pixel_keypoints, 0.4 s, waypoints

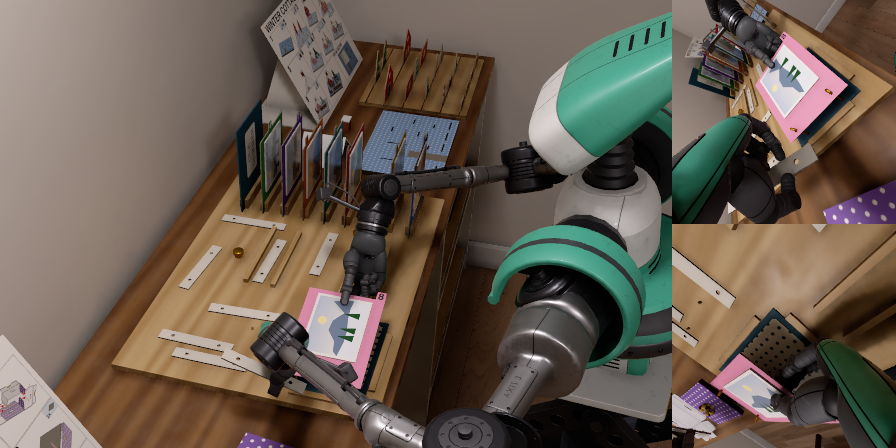R 17 139 1545, -25 70 -67, -3 68 73, 0, tips 16 39 125, 24 55 125, 7 54 125, -10 43 56, -22 42 51. L -90 245 1367, -29 72 63, -27 57 -78, 9, tips 19 -30 107, 18 -62 109, 6 -45 63, -10 -43 55, -22 -42 51. Base. Camera 1923, 0 -80 -60

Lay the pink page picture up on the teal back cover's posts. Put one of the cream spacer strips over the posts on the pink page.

R524553504509628512508635510t500499500i500501500m500501500r500499500l500500500 L461657500441736502445723498t500494496i501508496m500500500r500500500l501500501 B500500500
